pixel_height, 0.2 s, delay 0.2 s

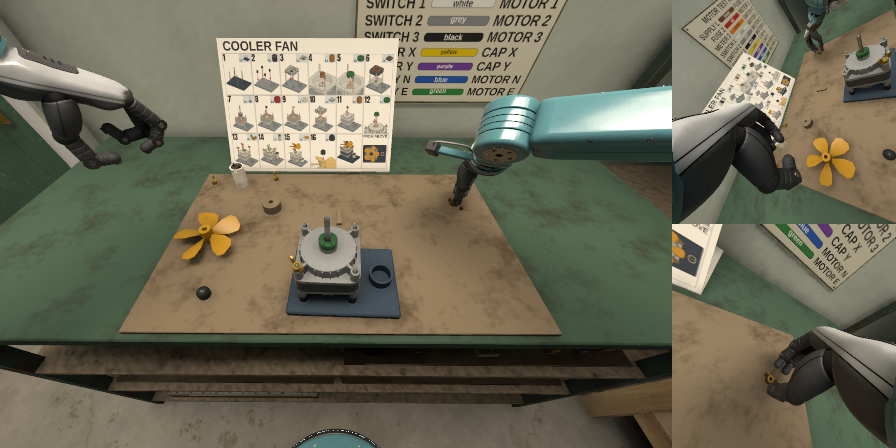R 271 358 407, -1 100 -1, 54 1 84, 24, tips 15 27 124, 24 66 125, 7 66 125. L -284 197 299, 0 100 0, -71 0 -70, 13, tips 17 -27 106, 17 -67 107, 6 -43 75. Base. Head 0 48. Camera 398, 0 74 67, 100 0 0

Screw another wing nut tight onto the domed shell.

R454200023500499500501t500500500i500500500m500500500 L134158202500500500501t500500500i500500500m500500500 B500500500
